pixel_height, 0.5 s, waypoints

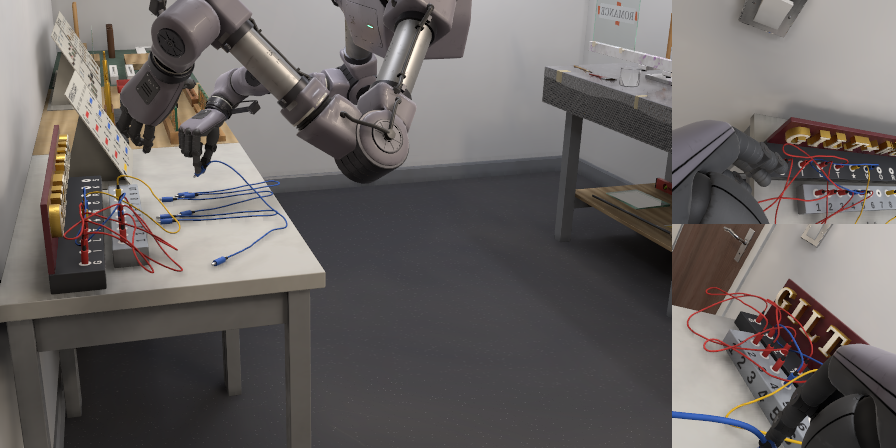R -310 532 1873, -10 96 -24, -58 -26 -77, 0, tips 12 36 125, 21 57 127, 5 44 68, -12 41 60, -27 39 55. L -282 280 1350, 10 46 88, 81 -55 20, 96, tips 15 12 123, 26 -105 124, 5 -106 125, -16 -106 122, -40 -102 103. Base. Camera 648, 0 34 94, 100 0 0

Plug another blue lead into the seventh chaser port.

R156162132491520460501t502506499i500494498m500500500r500500500l500500500 L158104368m500500500 B500500500
